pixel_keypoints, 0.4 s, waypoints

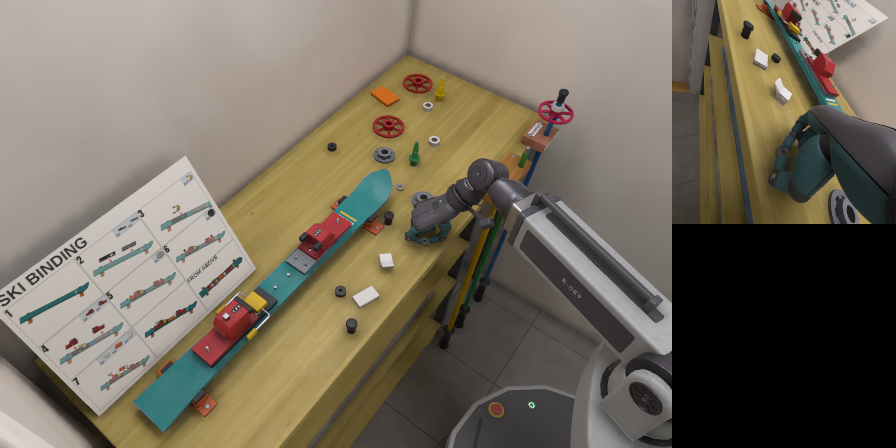R 209 43 1260, 0 61 79, -99 8 -7, 0, tips 18 32 105, 19 61 104, 7 32 76, -8 29 69, -17 31 61. Base. Camera 1019, 0 -61 -79

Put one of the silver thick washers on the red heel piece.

R588475482585523484577524484t500502498i500495498m500500498r500500498l500500500 B500500500
